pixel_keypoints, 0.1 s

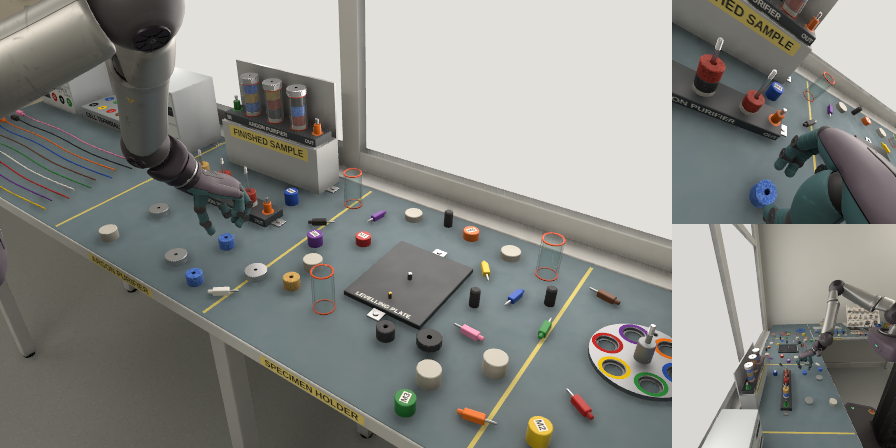R -213 -1 1131, 4 83 55, 82 -34 45, 38, tips 15 20 124, 24 73 125, 7 73 125, -10 40 66, -22 39 59. Base. Camera 665, -4 -84 -55

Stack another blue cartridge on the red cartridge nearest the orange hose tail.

R379423506373514505403497507t500500500i500501500m500501500r500500500l500500500 B500500500
